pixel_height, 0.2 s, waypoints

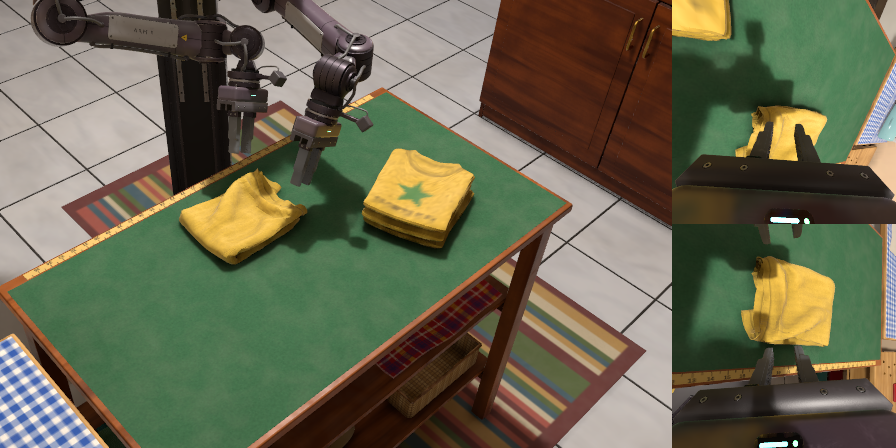R -138 1028 1294, -4 83 -56, -52 -49 -69, 29. L -9 1017 1191, -26 86 -44, -45 -51 -73, 30. Base. Camera 1121, 4 69 72, 100 -6 0

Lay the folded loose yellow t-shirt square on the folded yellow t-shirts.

R230150098507491500500 L301177108506491502500 B500500500
